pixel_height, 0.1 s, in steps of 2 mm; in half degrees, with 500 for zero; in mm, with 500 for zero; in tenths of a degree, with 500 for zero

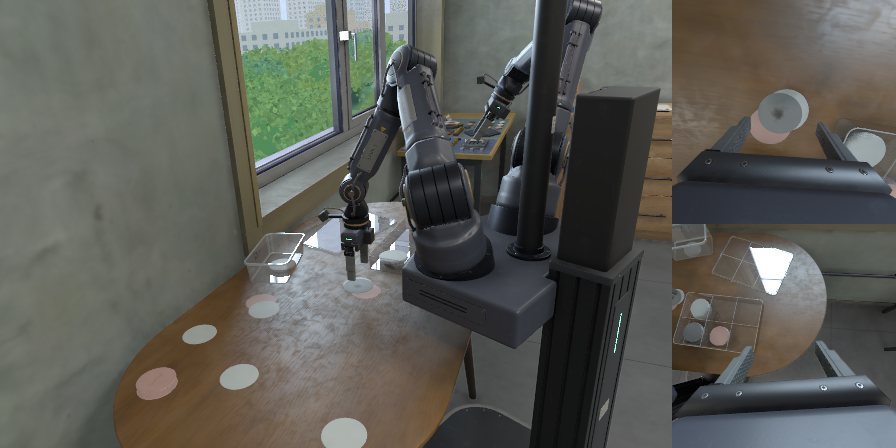R 443 335 1575, -50 86 13, 26 0 97, 88. L 23 591 1167, 0 100 1, 37 0 93, 94. Base. Camera 1398, -2 37 93, 100 6 0

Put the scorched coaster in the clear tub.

R477132532 L357273396500499500500 B500500500
